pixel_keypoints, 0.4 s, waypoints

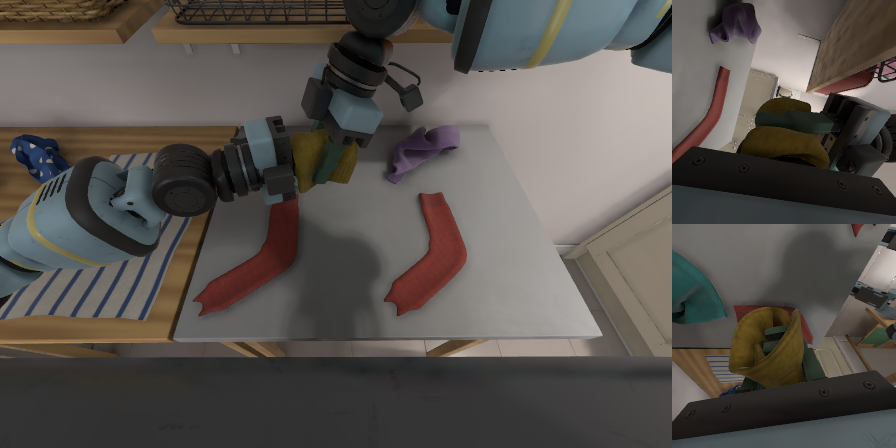R -30 -87 388, -38 64 67, 36 77 -53, 36. L 3 -107 382, 94 -25 24, 5 -60 -80, 8. Base. Head 0 56. Camera 467, 0 -56 -83

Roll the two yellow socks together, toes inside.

R513292500474395497485429504 L420414500503376496502404505 B500500500 E500499
